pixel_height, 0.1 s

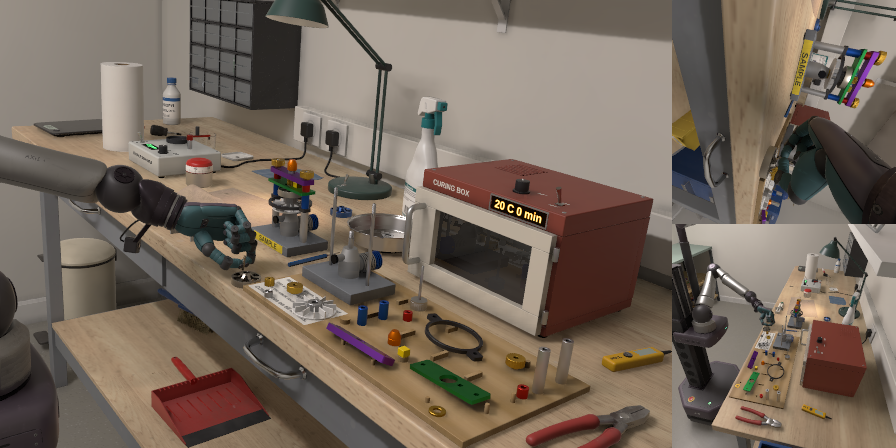R -113 431 1077, 69 47 -55, 63 -2 77, 0, tips 18 38 106, 19 52 108, 7 43 68, -10 42 60, -21 40 54. Base. Camera 456, 2 31 95, 100 -7 0

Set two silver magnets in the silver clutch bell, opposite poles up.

R249261031514500517501t500503499i500497499m500500500r500500500l500500499
